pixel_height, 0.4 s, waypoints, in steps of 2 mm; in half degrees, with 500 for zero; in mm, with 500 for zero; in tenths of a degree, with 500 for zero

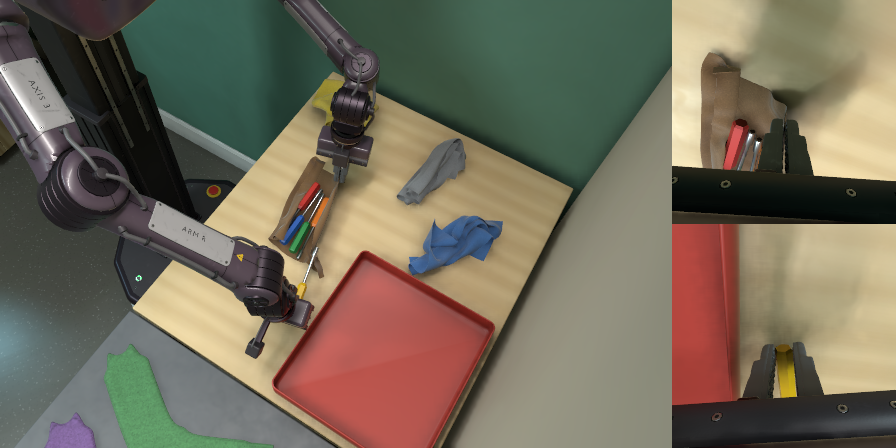R -69 1125 412, 11 98 19, -94 5 33, 17. L 33 1115 739, -8 99 -13, 97 4 -25, 2. Base. Camera 1957, 2 88 48, 100 -2 0

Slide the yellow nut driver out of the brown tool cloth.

R287318416498502501483 L340174421501500500498 B500500500
